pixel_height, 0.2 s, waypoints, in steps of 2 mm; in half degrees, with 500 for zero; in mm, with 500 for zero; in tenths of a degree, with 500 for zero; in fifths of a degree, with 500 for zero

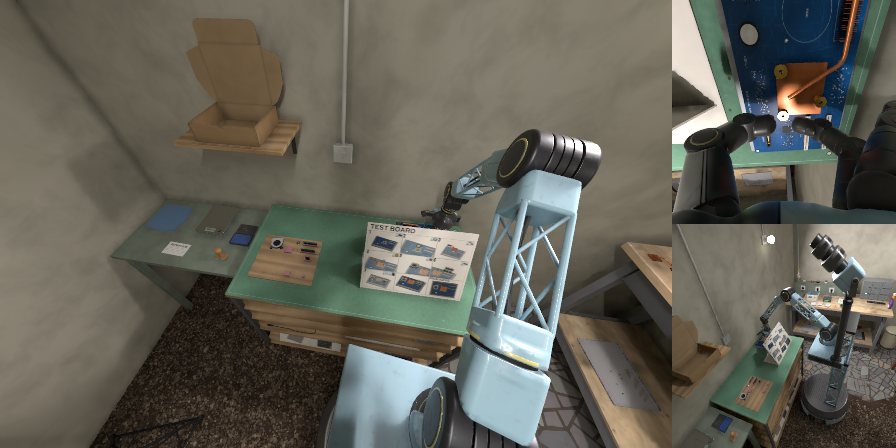R 484 855 699, 1 100 4, 24 -4 97, 19, tips 0 -22 158, 30 125 157, 0 20 160, -30 125 157. Base. Head 15 48. Camera 1741, 0 74 67, 100 0 0

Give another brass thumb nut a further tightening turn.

R433234442500500500499t500499500i500500500m500500500r500500500 B500500500
